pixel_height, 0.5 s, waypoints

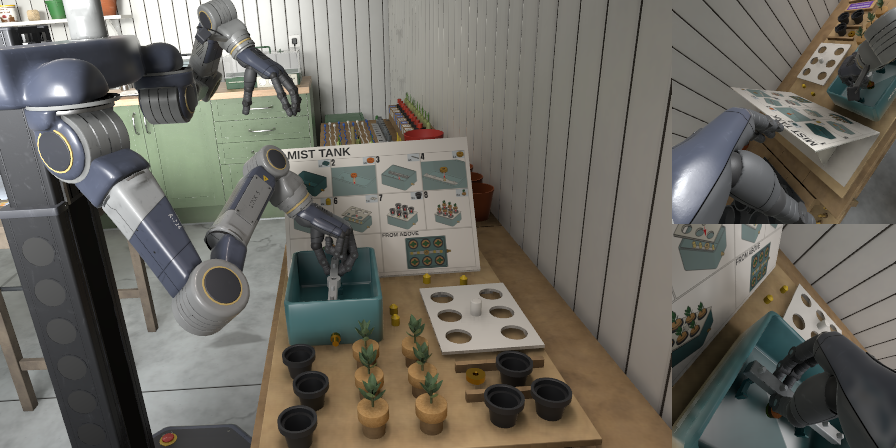R -34 469 957, 0 99 -14, 100 0 1, 10, tips 15 35 124, 24 60 125, 6 60 126, -10 42 56, -22 41 51. L -167 198 1230, 0 100 0, -92 0 40, 96, tips 15 12 123, 21 -106 124, 4 -106 125, -13 -107 122, -28 -104 102. Base. Camera 560, -2 37 93, 100 6 0

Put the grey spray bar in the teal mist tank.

R333268087500496500490t502525490i498488495m499487494r500501500l500500500 L267109362501500499500 B500500500
